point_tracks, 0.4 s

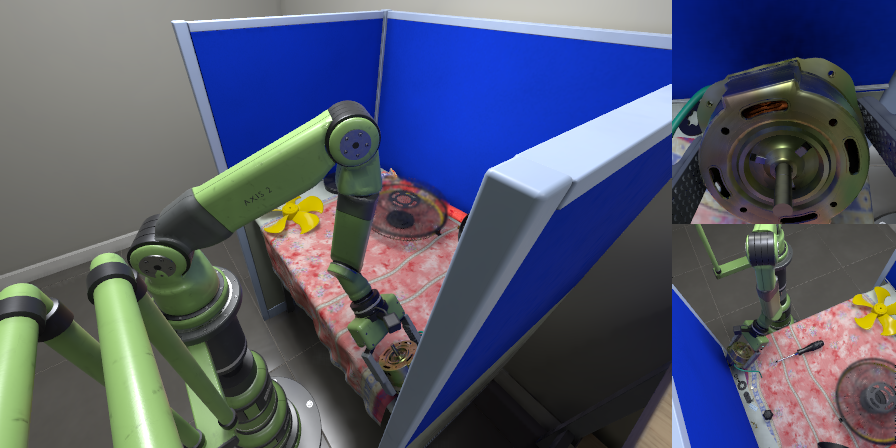R 139 288 571, 51 86 6, -71 46 -53, 100. Camera 645, 0 -76 -65
0: (374.0, 315.9, 0.564)
1: (420.4, 345.4, 0.603)
2: (385.8, 388.9, 0.538)

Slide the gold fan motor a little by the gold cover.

0: (374.1, 319.7, 0.559)
1: (419.8, 347.3, 0.600)
2: (391.5, 390.5, 0.538)
